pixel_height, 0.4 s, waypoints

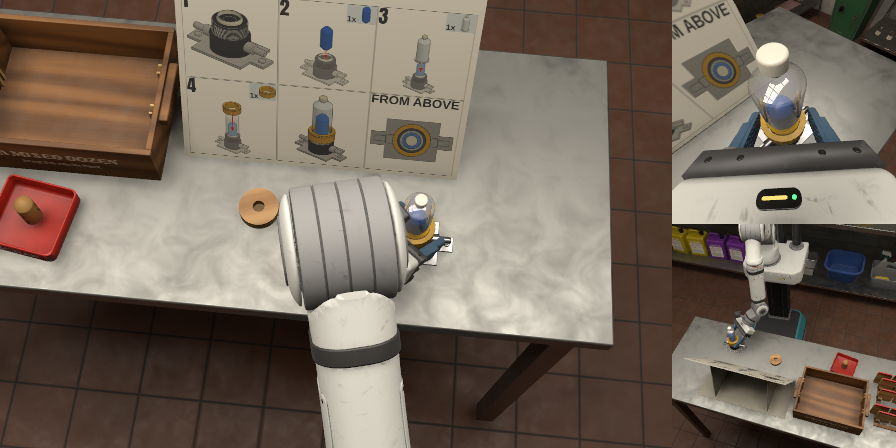R 120 1138 452, 57 62 55, 70 -2 -71, 68. Camera 1192, 0 93 37, 100 0 0

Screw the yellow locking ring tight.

R414226053500428501500
